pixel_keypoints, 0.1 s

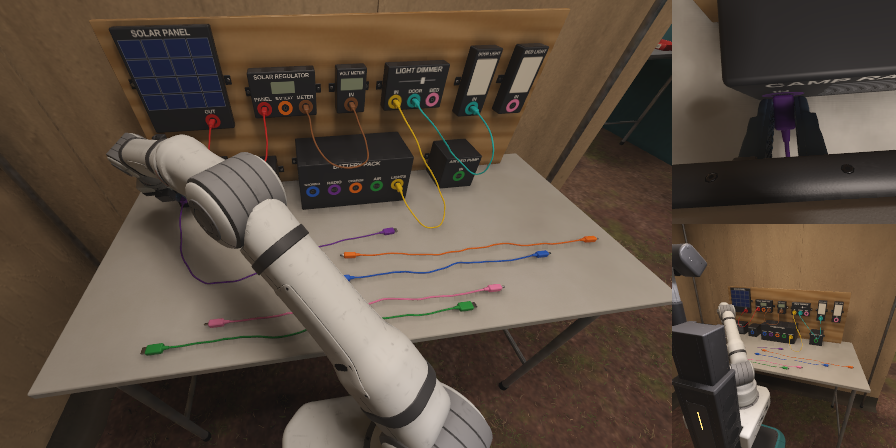R -421 -76 790, -7 28 96, 99 -11 10, 17. Base. Head -8 44. Camera 550, 0 -72 -70

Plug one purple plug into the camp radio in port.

R325431499343460500351458498
